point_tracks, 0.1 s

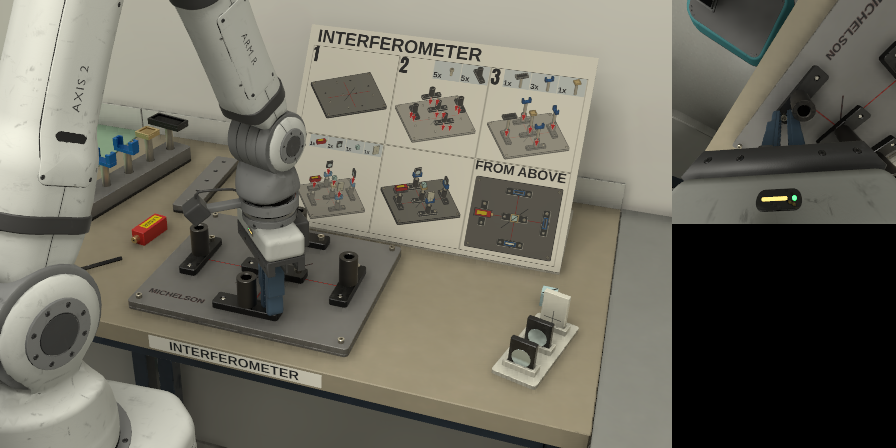R -80 96 1103, -1 86 50, -40 -46 79, 8. Base. Camera 670, 1 -87 -50
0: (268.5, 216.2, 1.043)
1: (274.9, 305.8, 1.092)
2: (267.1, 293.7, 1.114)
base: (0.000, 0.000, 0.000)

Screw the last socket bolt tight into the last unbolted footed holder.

0: (269.0, 217.2, 1.043)
1: (269.9, 305.3, 1.095)
2: (273.1, 296.2, 1.112)
